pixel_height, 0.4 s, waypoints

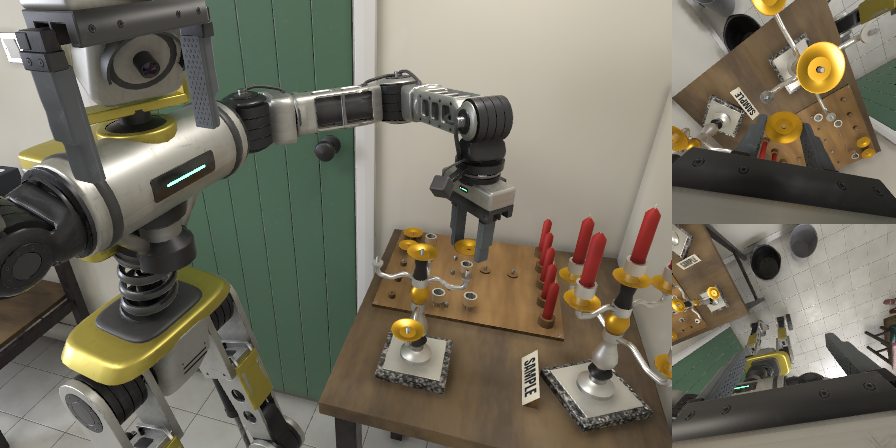R -143 116 348, 0 100 0, -46 0 -89, 110. L 200 417 648, 0 100 0, -45 0 89, 47. Base. Camera 648, -2 50 87, 100 3 0

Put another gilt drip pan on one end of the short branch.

R153134533 L469248233499500500494 B500500500
